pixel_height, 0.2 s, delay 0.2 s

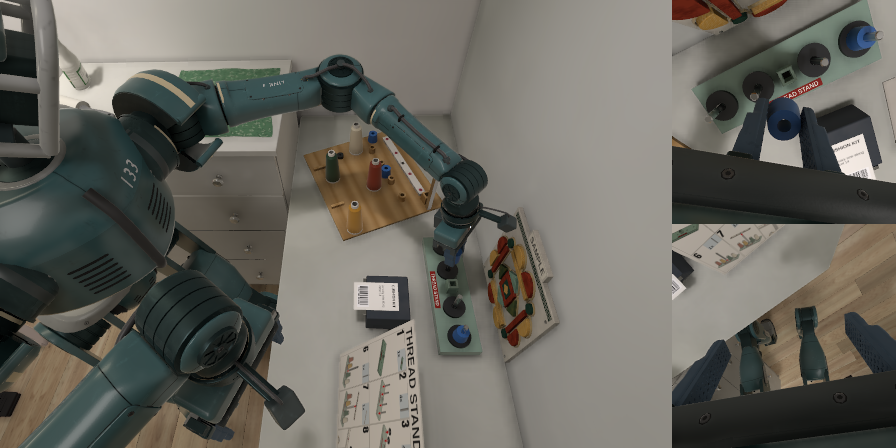R -123 484 104, 0 100 0, -41 0 -91, 110. L 228 696 400, 13 99 -11, -63 0 -78, 30. Base. Camera 858, -3 82 57, 100 4 0

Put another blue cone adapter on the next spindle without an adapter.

R250379374 L464285132500526499496 B500500500
